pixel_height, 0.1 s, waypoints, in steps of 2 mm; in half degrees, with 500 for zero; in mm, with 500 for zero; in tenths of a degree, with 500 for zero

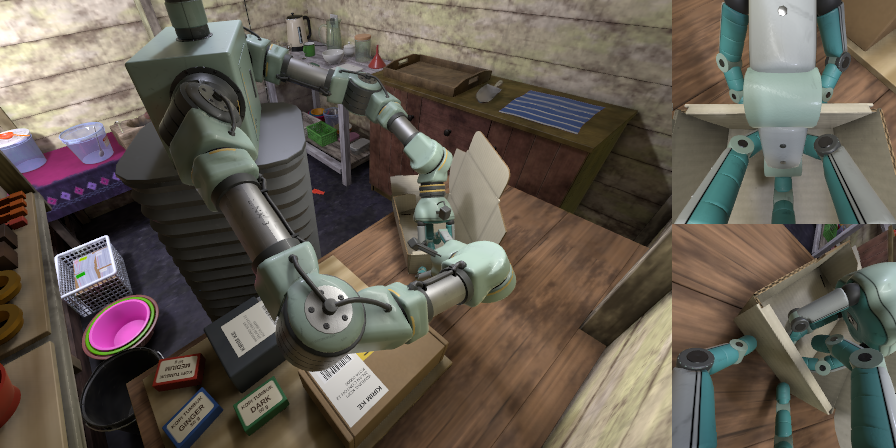R 201 572 474, -1 71 70, 86 -36 37, 72, tips 0 -43 146, 38 22 147, -40 21 146. L 200 595 495, 1 77 -64, -86 -32 -40, 0, tips 0 4 146, 5 -5 147, -6 -5 147. Base. Camera 1435, -4 68 73, 100 6 0

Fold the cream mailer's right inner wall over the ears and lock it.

R436257431501500501499t500500500i501500499m503501500 L435262421499500500537t500476484i470520472m530519473 B500500500
